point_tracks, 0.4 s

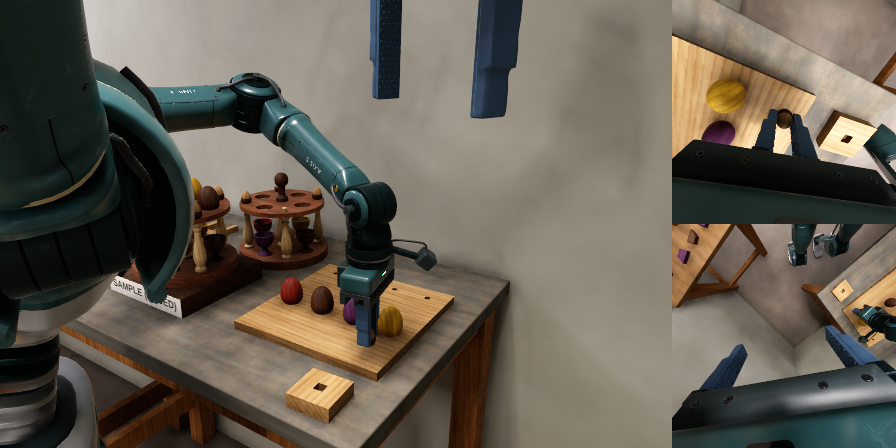R 66 -94 380, 1 94 33, -44 -29 85, 110. L 49 170 845, 0 94 33, -41 30 -86, 20. Base. Camera 492, -1 -94 -33
0: (439.4, -108.3, 0.340)
1: (493.6, 97.4, 0.325)
2: (382.1, 81.6, 0.435)
10: (367.7, 261.4, 0.805)
11: (361.8, 338.7, 0.828)
12: (371.0, 326.4, 0.862)
base: (0.000, 0.000, 0.000)

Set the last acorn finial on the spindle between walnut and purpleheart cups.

0: (438.9, -108.3, 0.341)
1: (493.1, 97.1, 0.325)
2: (381.8, 81.5, 0.435)
10: (344.7, 214.3, 0.863)
11: (340.9, 286.4, 0.890)
12: (347.9, 279.3, 0.916)
